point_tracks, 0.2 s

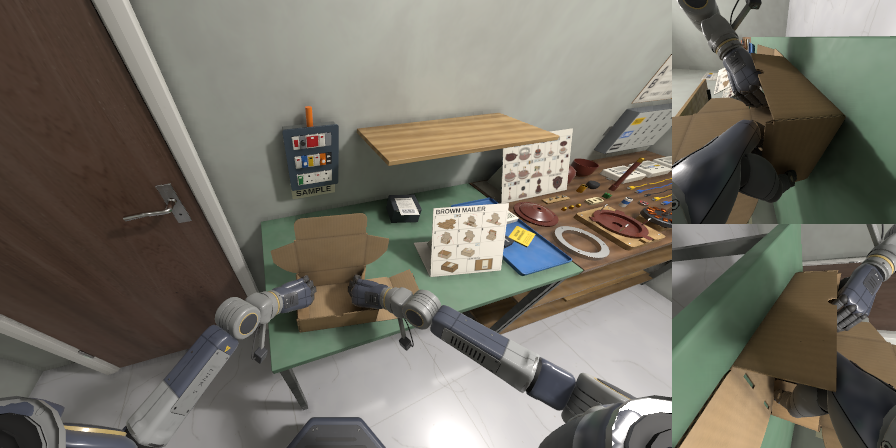R 80 212 723, -3 -2 100, -100 4 -3, 0, tips 15 42 124, 22 57 126, 4 53 124, -12 51 120, -28 53 109. L -112 210 683, -11 6 99, -99 10 -11, 15, tips 17 -35 123, 21 -67 125, 4 -64 125, -12 -61 122, -28 -63 109. Base. Head 0 43. Camera 669, 0 -73 -68
0: (365.9, 302.5, 0.603)
1: (362.8, 288.5, 0.723)
2: (356.6, 288.7, 0.722)
3: (0.015, 0.042, 0.124)
4: (0.022, 0.057, 0.126)
5: (0.004, 0.053, 0.124)
6: (-0.012, 0.051, 0.120)
7: (-0.028, 0.053, 0.109)
10: (295.8, 303.6, 0.564)
11: (292.5, 292.7, 0.681)
12: (304.2, 291.1, 0.685)
13: (0.017, -0.035, 0.123)
14: (0.021, -0.067, 0.125)
15: (0.004, -0.064, 0.125)
16: (-0.012, -0.061, 0.122)
17: (-0.028, -0.063, 0.109)
base: (0.000, 0.000, 0.000)
head: (-0.001, 0.749)

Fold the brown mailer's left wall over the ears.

0: (365.2, 306.1, 0.614)
1: (363.1, 290.4, 0.733)
2: (357.0, 290.7, 0.733)
3: (0.018, 0.070, 0.110)
4: (0.020, 0.040, 0.119)
5: (0.005, 0.047, 0.121)
6: (-0.012, 0.050, 0.120)
7: (-0.027, 0.052, 0.109)
10: (295.5, 302.7, 0.562)
11: (294.6, 291.5, 0.680)
12: (301.5, 290.6, 0.682)
13: (0.017, -0.057, 0.114)
14: (0.020, -0.053, 0.120)
15: (0.004, -0.053, 0.120)
